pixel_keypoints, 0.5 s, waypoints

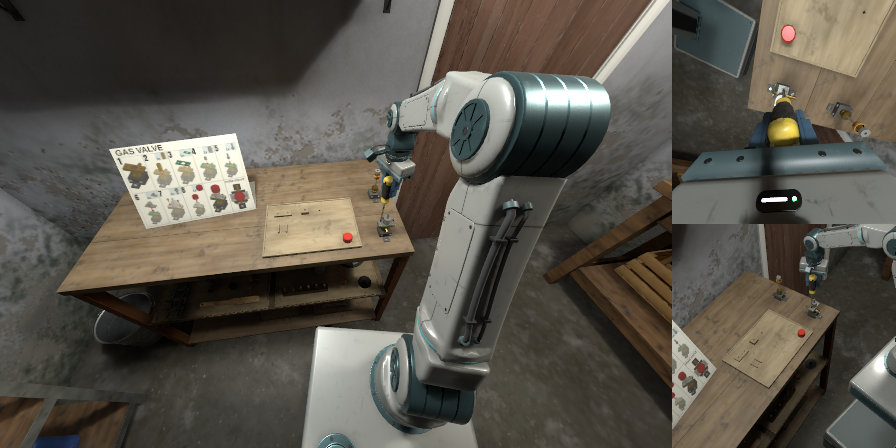R 166 -109 706, 0 64 77, -47 -68 57, 33. Camera 691, 0 -64 -77

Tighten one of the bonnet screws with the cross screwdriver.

R559400503547455509555445495
